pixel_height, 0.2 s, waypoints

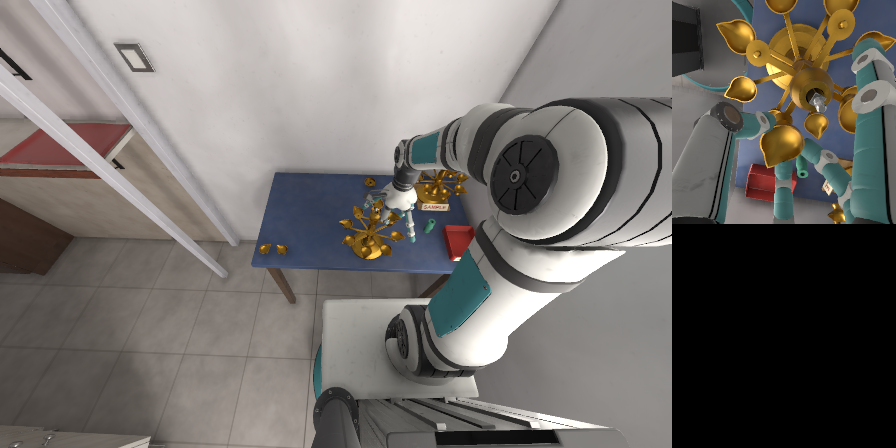R 189 615 437, 1 100 -2, 69 1 72, 33, tips 0 -26 146, 93 -30 144, 14 19 146, -14 19 146, -100 -32 140. Base. Camera 846, 0 84 55, 100 0 0

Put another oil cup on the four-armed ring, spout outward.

R390217221500500500485t500510496i500500500m495493496r505493496l500500501 B500500500
